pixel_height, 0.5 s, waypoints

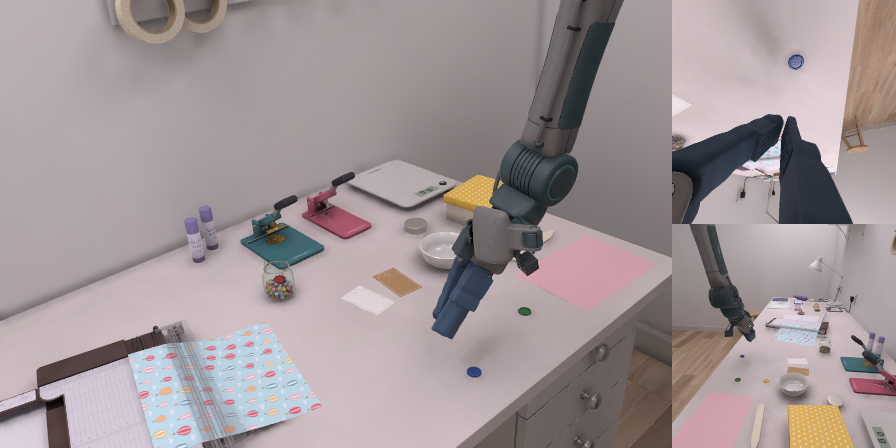R 110 546 693, -53 81 -23, 8 -22 -97, 4. Camera 630, -4 47 88, 100 8 0

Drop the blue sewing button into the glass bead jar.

R473331075493531480526
